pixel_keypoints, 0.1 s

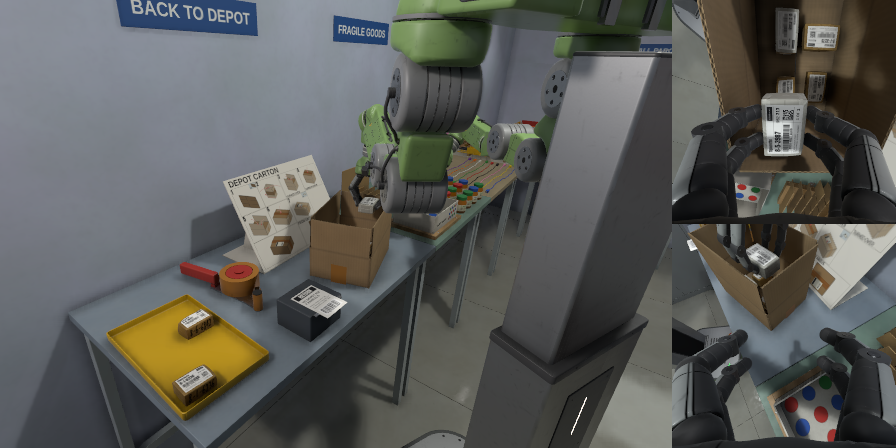R 287 -153 1295, -67 75 2, -41 -39 82, 80, tips 19 -48 147, 18 48 147, -18 48 147, -18 -48 146. L 104 -69 1184, -3 91 40, -94 -17 30, 44, tips 18 30 146, 18 -30 146, -18 -30 146, -18 30 146. Base. Camera 614, 3 -91 -41

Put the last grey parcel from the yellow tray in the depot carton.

R604395500589439503574428496t499500500i500500500m500500500r500500501 L532440521523491519537494523t500491498i500513497m500513497r500487497 B500500500
